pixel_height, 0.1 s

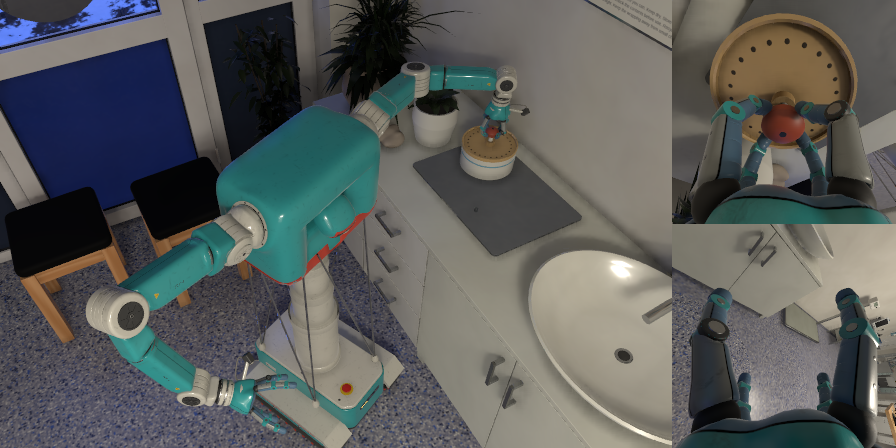R -168 1317 660, 92 38 -1, 5 -12 -99, 126, tips 0 -73 123, 72 0 123, 0 72 123, -72 0 123. L 501 1287 1638, -4 100 3, 45 4 -89, 38, tips 0 25 122, 26 0 122, 0 -27 122, -26 0 122. Base. Camera 1442, -2 73 69, 100 3 0

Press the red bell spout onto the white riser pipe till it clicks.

L491132150500500500485t500470481i459500471m500542471r540500471 B500500500
